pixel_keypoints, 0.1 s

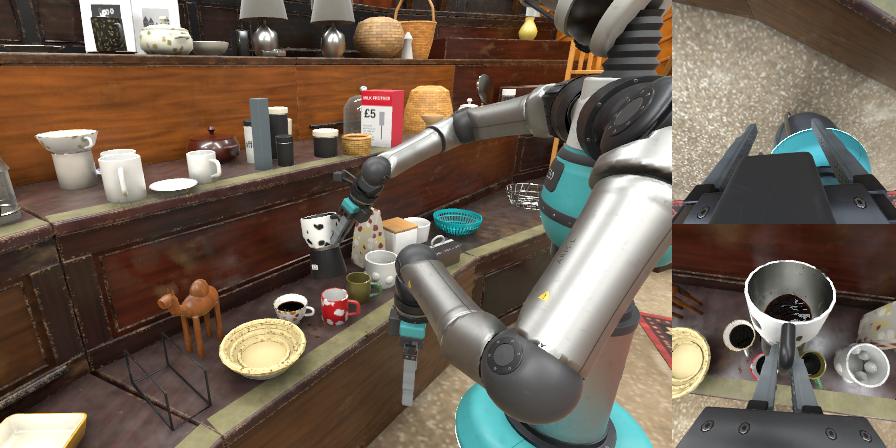R 4 40 1087, -40 72 58, 66 -21 72, 14. L 133 279 732, 1 94 35, 25 -34 90, 80. Camera 631, -1 -94 -35

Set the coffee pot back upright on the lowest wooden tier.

R511499513486538526492536517 L576645500
